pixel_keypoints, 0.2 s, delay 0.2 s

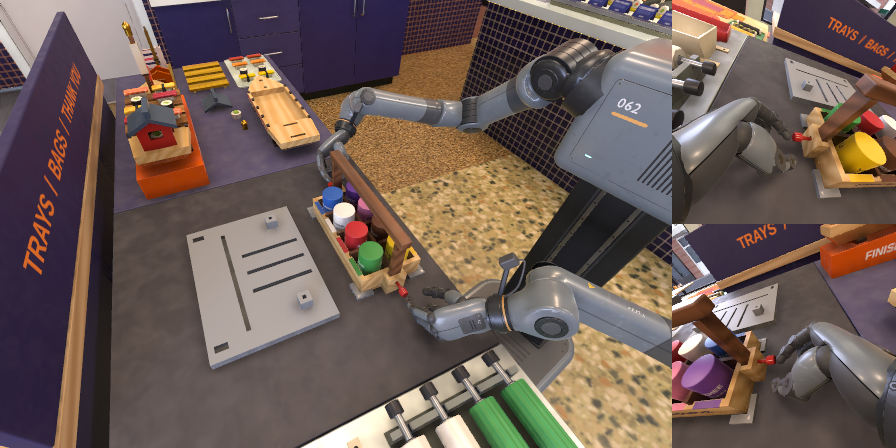R 0 -132 926, 24 97 -8, -97 24 0, 12, tips 17 27 124, 25 66 125, 6 44 75, -13 40 66. L 171 150 662, -38 -14 92, 81 -53 25, 12, tips 16 -26 124, 25 -66 125, 6 -44 75, -13 -40 67. Base. Camera 620, 1 -69 -73

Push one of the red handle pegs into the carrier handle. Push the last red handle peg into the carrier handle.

R489369500t500500500i499500500m500500500r500500500 L626645503589601502577615502t500500500i500500500m500500500r500501499 B500500500
